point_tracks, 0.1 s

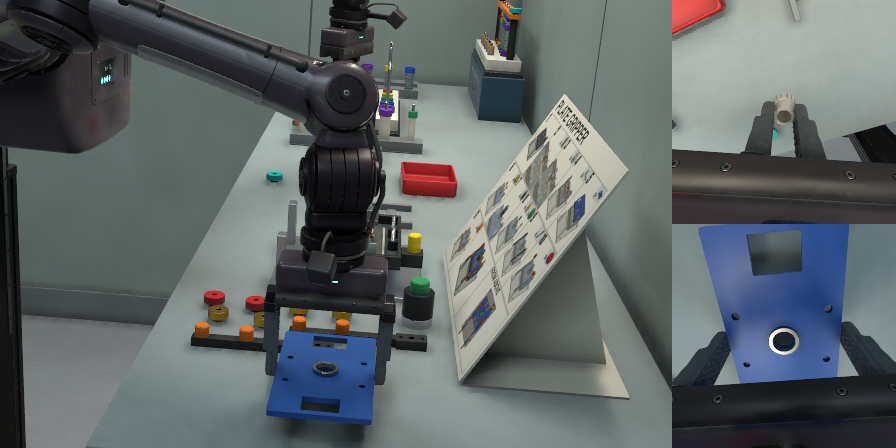R -11 150 1064, -7 95 32, -100 -8 3, 104. L 14 -220 1747, -7 95 32, -48 25 -84, 17. Base. Camera 525, 6 -95 -32
0: (332.3, 259.3, 1.025)
1: (383.3, 370.4, 1.062)
2: (266.6, 360.4, 1.066)
10: (347.7, 26.5, 1.709)
11: (337.8, 97.8, 1.731)
12: (347.9, 94.7, 1.763)
base: (0.000, 0.000, 0.000)

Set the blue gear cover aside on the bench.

0: (330.0, 283.0, 1.029)
1: (376.6, 392.5, 1.065)
2: (269.8, 383.5, 1.069)
10: (347.7, 26.3, 1.709)
11: (340.2, 97.0, 1.738)
12: (345.6, 95.3, 1.755)
